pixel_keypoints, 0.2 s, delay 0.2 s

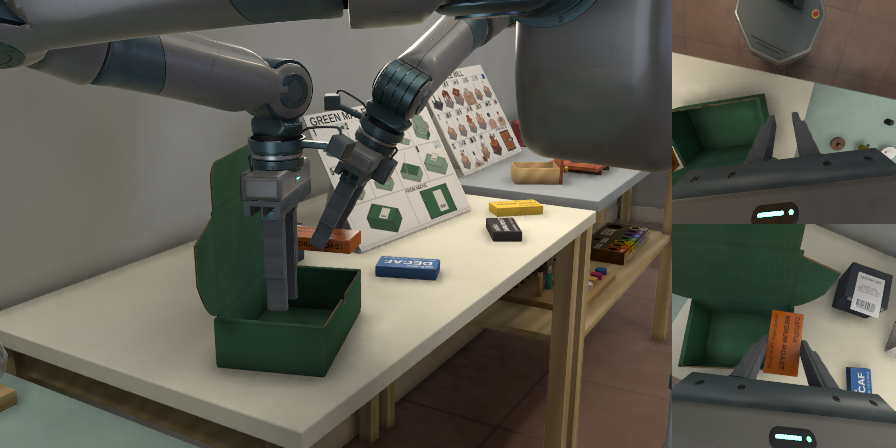R -15 16 1273, -43 82 38, 31 -26 91, 59. L -67 90 1020, 2 96 27, -24 27 -93, 30. Base. Camera 1278, -2 -96 -27

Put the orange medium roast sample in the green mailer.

R502490483460598480473574479 L442467499440615500452594500 B500500500
